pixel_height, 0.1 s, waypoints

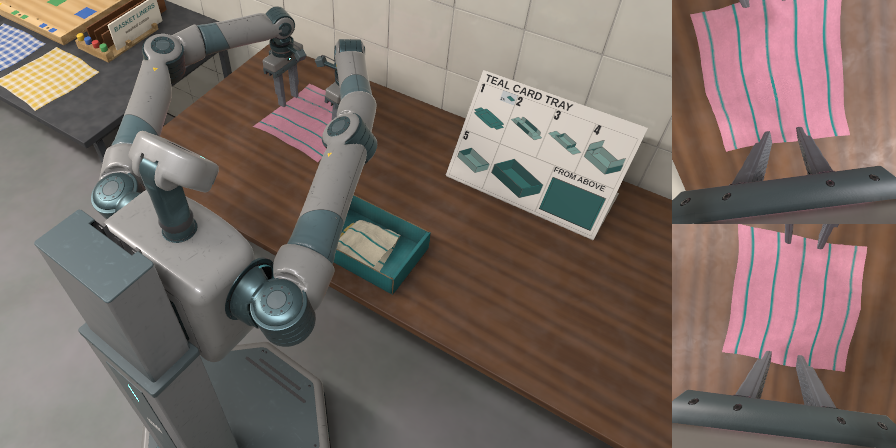R -27 1209 1389, -10 99 6, 63 1 78, 46. L -193 1215 1529, 0 100 -1, -63 0 -77, 46. Base. Camera 1257, -3 77 64, 100 4 0

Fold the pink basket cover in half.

R342125040501500499500 L287097040500500500500 B500499500
